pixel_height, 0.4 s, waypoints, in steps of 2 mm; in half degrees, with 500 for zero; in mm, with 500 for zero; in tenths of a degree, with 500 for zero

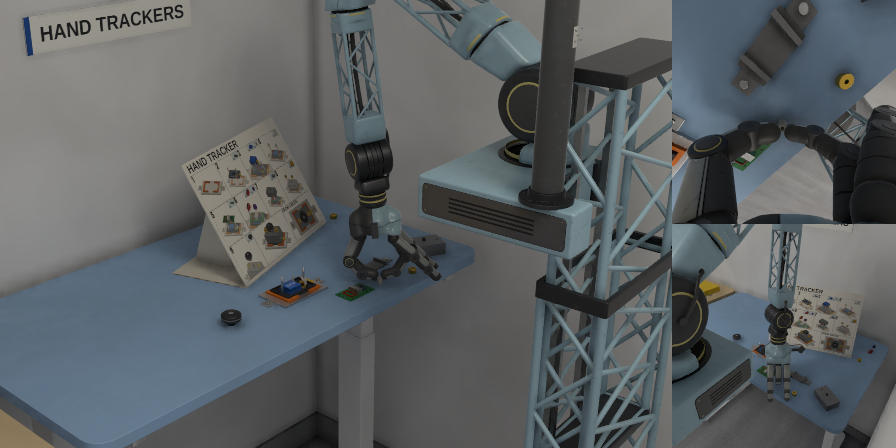R 97 925 1969, 10 99 -1, 99 -11 -4, 4, tips 0 -17 158, 30 117 163, 0 11 160, -30 121 160. Base. Camera 1791, 0 38 93, 100 0 0

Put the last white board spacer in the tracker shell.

R380269442500500501496t500504497i500492506m500492496r500487509 B500500500
